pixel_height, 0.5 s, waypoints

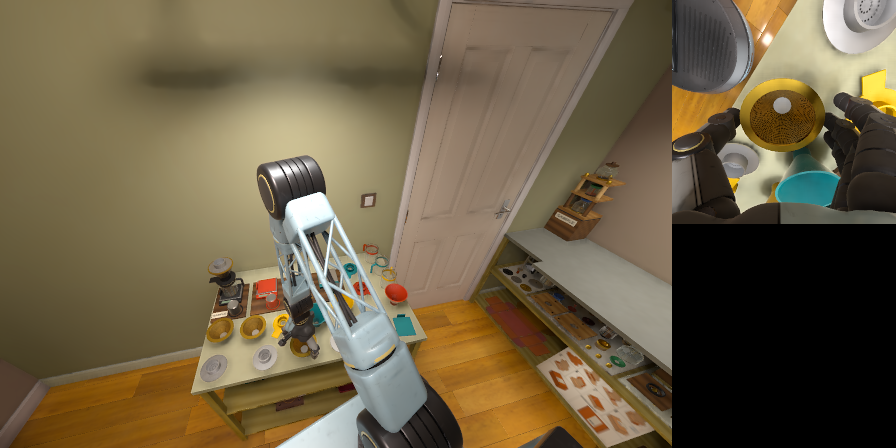R -137 944 480, -2 100 2, -73 -3 68, 108, tips 0 -69 176, 30 74 179, 0 63 179, -30 73 179. Base. Camera 1000, 0 58 82, 100 0 0

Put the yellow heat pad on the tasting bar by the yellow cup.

R302339073500500500515t500494500i500499500m500509499r500499500 B500500500
